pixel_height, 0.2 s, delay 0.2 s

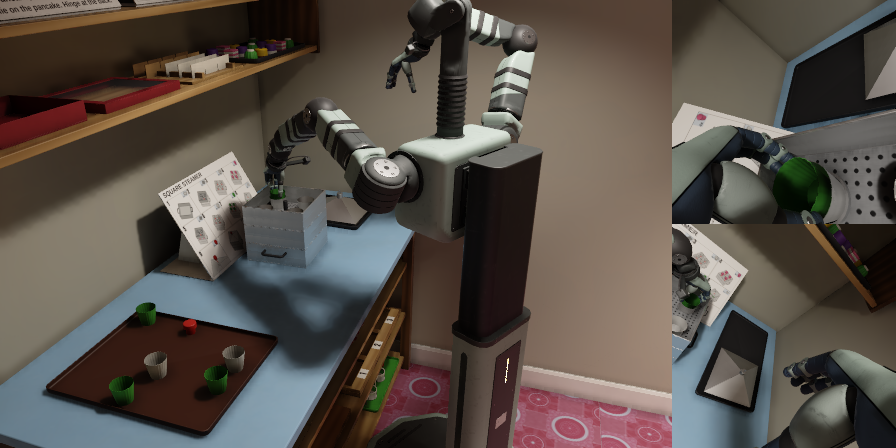R 183 346 1714, 0 100 -1, -66 1 75, 81, tips 13 -10 103, 18 89 104, 3 90 105, -11 90 102. L -208 679 1753, -1 100 0, 41 1 -91, 44, tips 13 -10 105, 20 -67 105, 5 -67 105, -9 -34 54. Base. Camera 863, -1 42 91, 100 3 0

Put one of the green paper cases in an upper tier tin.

R400087517500500500500 L277192179500500500502t500501500i500499500m500499500r500500499 B500500500
